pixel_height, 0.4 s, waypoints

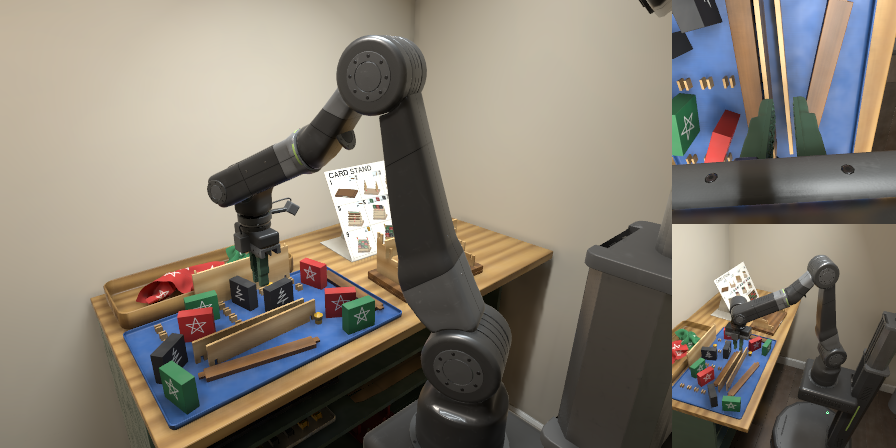R -174 450 835, 0 100 1, 63 1 -78, 15. Base. Camera 618, -1 36 93, 100 2 0

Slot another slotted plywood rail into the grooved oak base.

R265322052500500500500 B500500500
